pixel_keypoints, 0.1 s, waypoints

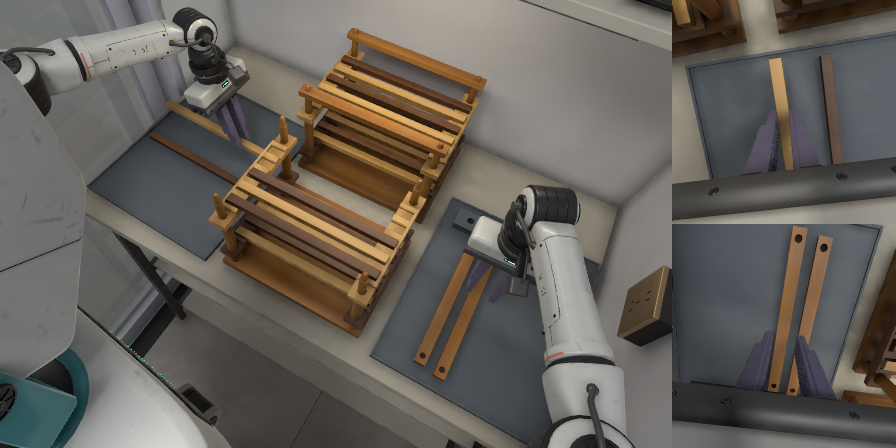R 258 113 813, -4 50 86, -88 -43 21, 31. L -209 -185 1015, 14 59 79, -53 72 -45, 15. Base. Camera 846, 4 -51 -86

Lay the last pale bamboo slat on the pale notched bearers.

R669551500 L369267436387346445394337439
